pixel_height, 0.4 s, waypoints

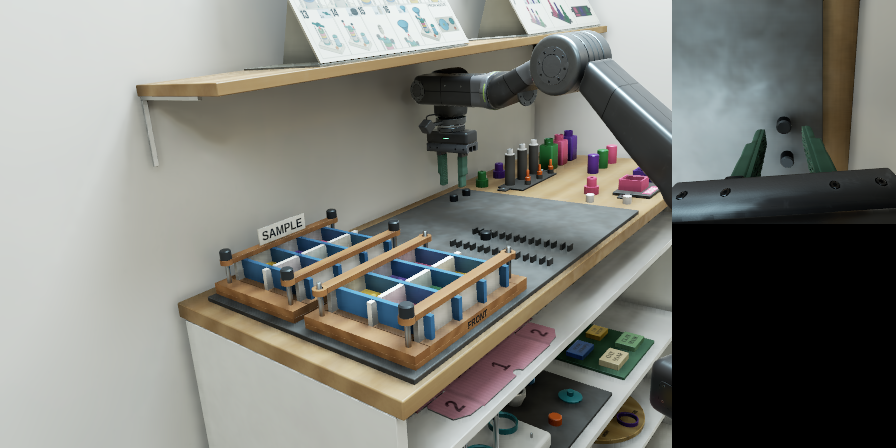R 247 356 1385, 0 100 0, -72 0 69, 40. Base. Camera 414, -3 30 95, 100 9 0

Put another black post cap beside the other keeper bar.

R452179059501500500500 B500500500
